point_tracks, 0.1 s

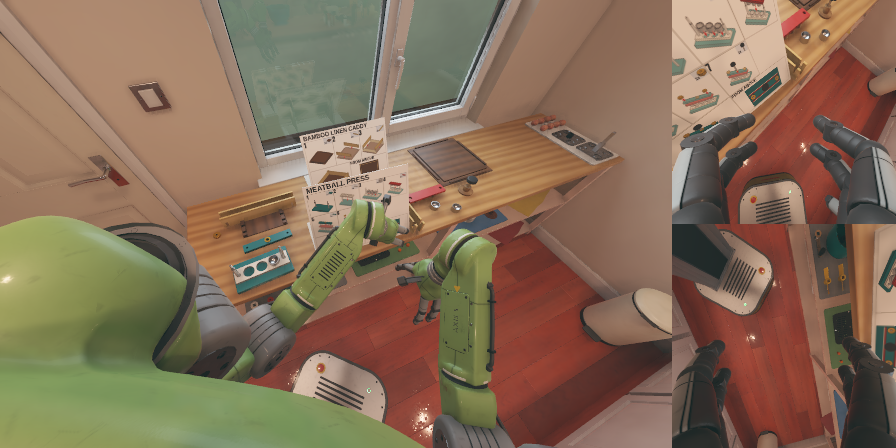R 215 189 625, -10 53 84, -18 -84 51, 126, tips 18 -74 147, 18 74 147, -18 74 147, -18 -74 147. L 159 28 701, 39 15 91, 86 28 -42, 64, tips 18 40 147, 18 -40 147, -18 -40 147, -18 40 147. Base. Camera 1608, 0 -59 -81
0: (432.3, 276.6, 0.524)
1: (421.9, 318.4, 0.588)
2: (403.4, 266.1, 0.662)
3: (0.018, -0.074, 0.147)
4: (0.018, 0.074, 0.147)
5: (-0.018, 0.074, 0.147)
6: (-0.018, -0.074, 0.147)
10: (377.6, 226.9, 0.592)
11: (399.1, 236.1, 0.684)
12: (373.4, 228.0, 0.719)
13: (0.018, 0.040, 0.147)
14: (0.018, -0.040, 0.147)
15: (-0.018, -0.040, 0.147)
16: (-0.018, 0.040, 0.147)
base: (0.000, 0.000, 0.000)

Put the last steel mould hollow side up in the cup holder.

0: (432.2, 276.4, 0.525)
1: (421.9, 318.3, 0.589)
2: (403.3, 266.0, 0.663)
10: (377.5, 226.8, 0.593)
11: (399.0, 236.1, 0.684)
12: (373.3, 228.0, 0.719)
16: (-0.018, 0.039, 0.147)
base: (0.046, -0.048, 0.050)
